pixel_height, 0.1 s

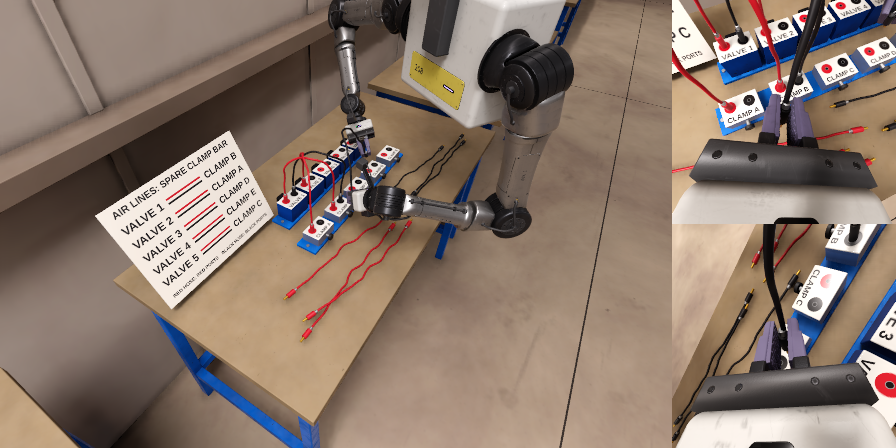R 112 763 1103, 25 57 -78, -96 26 -11, 12. L 59 729 826, -48 53 70, 87 17 47, 12. Base. Camera 885, 1 71 70, 100 -1 0

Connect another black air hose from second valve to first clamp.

R354154126485489499488 L347194162511494508488 B500500500
